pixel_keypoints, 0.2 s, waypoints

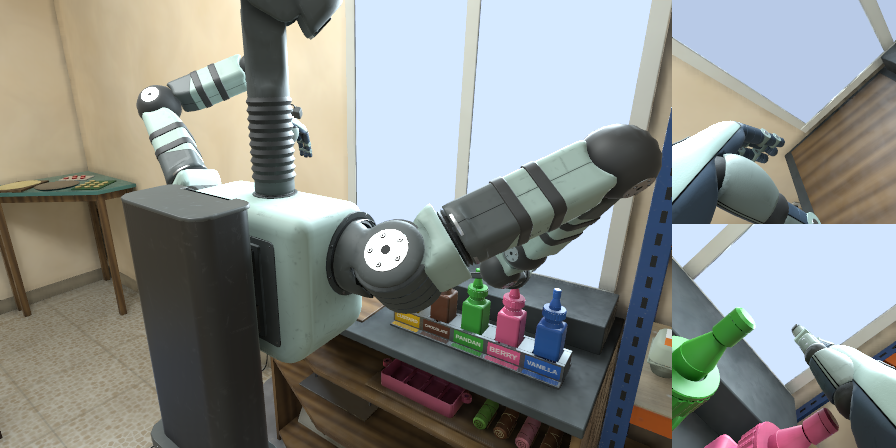R 395 139 950, 32 71 62, 55 -67 49, 25, tips 47 87 62, 22 121 82, 4 129 86, -15 122 82. L -100 -179 1164, 2 95 32, -50 29 -82, 81, tips 13 10 103, 18 -89 104, 3 -89 105, -11 -90 102. Base. Camera 593, -2 -95 -32

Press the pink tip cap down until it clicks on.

R677538499677603501683584498i500500500m500499500r500501499 L459329500451403500472394500 B500500500
